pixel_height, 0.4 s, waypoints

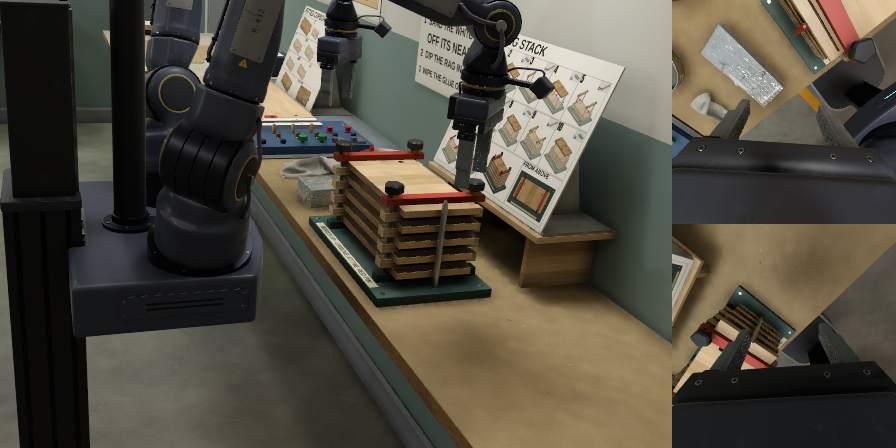R 232 353 1174, 0 100 0, -42 0 -91, 86. L 29 352 1634, 1 100 0, -44 0 -90, 84. Base. Camera 606, 3 36 93, 100 -8 0

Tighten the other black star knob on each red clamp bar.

R467176260500425500524 L333087261500423501525 B500501500
